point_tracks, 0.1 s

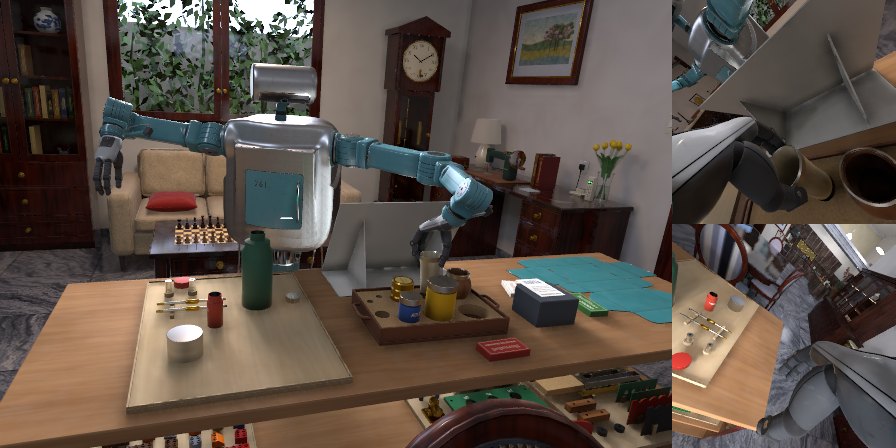R -616 -102 1294, -6 96 28, 0 28 -96, 67, tips 16 6 124, 24 87 125, 7 88 126. L 253 93 1260, -6 96 27, 71 23 -66, 49, tips 16 -14 124, 23 -78 125, 6 -78 126. Base. Camera 1391, 6 -96 -28
0: (107.1, 141.9, 1.260)
1: (117.6, 182.8, 1.336)
2: (103.2, 189.3, 1.253)
3: (0.016, 0.006, 0.124)
4: (0.024, 0.087, 0.125)
5: (0.007, 0.088, 0.126)
10: (435.0, 214.3, 1.228)
11: (440.8, 261.4, 1.238)
12: (419.0, 254.0, 1.283)
13: (0.016, -0.014, 0.124)
14: (0.023, -0.078, 0.125)
15: (0.006, -0.078, 0.126)
base: (0.000, 0.000, 0.000)

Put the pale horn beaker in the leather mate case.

0: (107.1, 142.0, 1.260)
1: (117.6, 182.8, 1.336)
2: (103.2, 189.4, 1.252)
3: (0.016, 0.005, 0.124)
10: (435.7, 216.5, 1.230)
11: (438.1, 262.7, 1.246)
12: (421.1, 256.6, 1.281)
13: (0.017, -0.043, 0.117)
14: (0.022, -0.063, 0.123)
15: (0.006, -0.063, 0.122)
